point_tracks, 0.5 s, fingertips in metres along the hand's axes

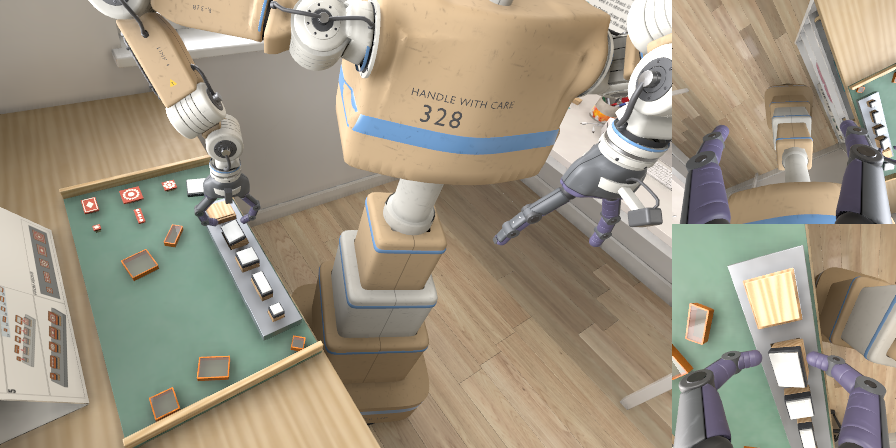R -242 -3 913, -15 66 74, 95 -11 29, 48, tips 0 -32 134, 0 33 137. L 301 19 562, -15 66 74, -98 -3 -17, 126, tips 0 75 146, 0 -74 147. Base. Camera 767, 15 -66 -74
0: (225.6, 182.8, 0.824)
1: (212.5, 223.2, 0.903)
2: (243.4, 220.0, 0.923)
3 thumb: (0.000, -0.032, 0.134)
4 index: (0.000, 0.033, 0.137)
10: (606.4, 171.8, 0.474)
11: (503.3, 235.6, 0.549)
12: (596.7, 237.7, 0.575)
13 thumb: (0.000, 0.075, 0.146)
14 index: (0.000, -0.074, 0.147)
base: (0.000, 0.000, 0.000)

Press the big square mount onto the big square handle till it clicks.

0: (215.3, 166.1, 0.844)
1: (201.2, 202.3, 0.931)
2: (236.2, 208.9, 0.934)
3 thumb: (0.000, -0.038, 0.139)
4 index: (0.000, 0.040, 0.140)
10: (606.1, 172.1, 0.474)
11: (503.0, 235.7, 0.550)
12: (596.5, 237.8, 0.575)
